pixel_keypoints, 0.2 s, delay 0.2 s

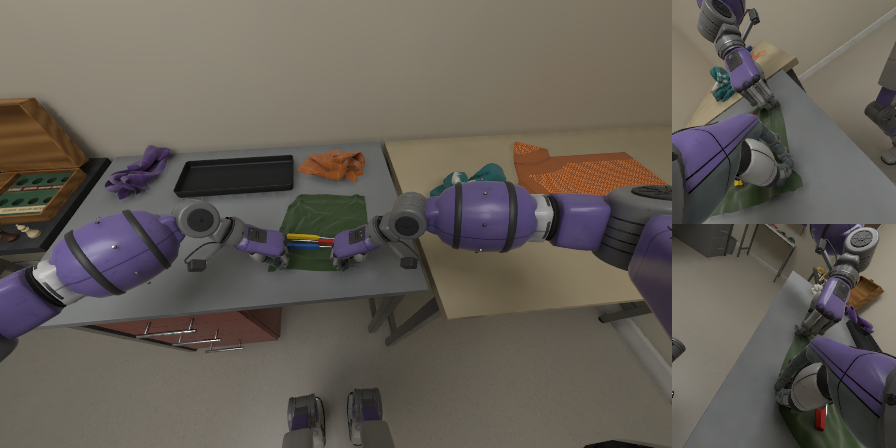R 31 104 570, 0 57 82, -100 -4 2, 0, tips 15 48 123, 23 60 125, 6 56 124, -10 40 61. L -153 102 572, 1 58 82, -99 10 -6, 0, tips 16 -51 122, 23 -59 125, 4 -43 122, -10 -40 61. Base. Head -5 55. Camera 1340, 0 -58 -82

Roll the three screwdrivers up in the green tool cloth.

R513524505516561504505560505t503522489i498489496m500490495r500500497 L428523503437559503444557503t502483491i498510497m501506496r500500497 B500500500
